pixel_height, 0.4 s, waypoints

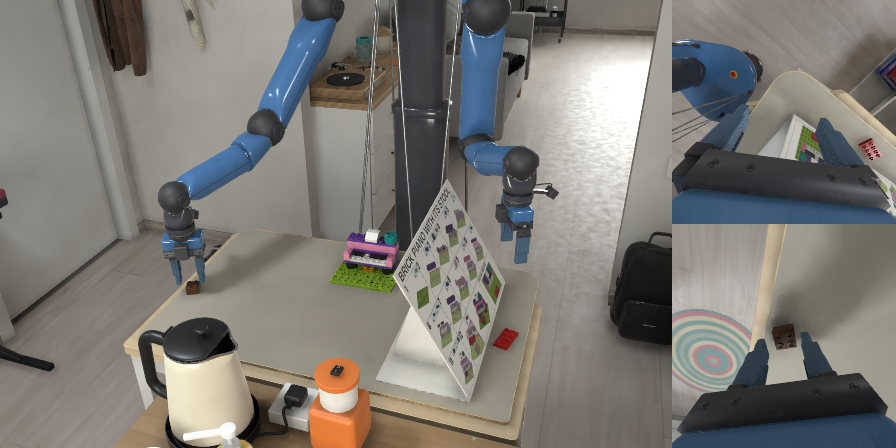R -411 887 1348, 0 100 0, 100 0 7, 46. L 383 841 1345, 0 100 0, 8 0 -100, 94. Base. Camera 938, -3 49 87, 100 6 0

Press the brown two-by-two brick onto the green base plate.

R192285027 L513246097 B500500500
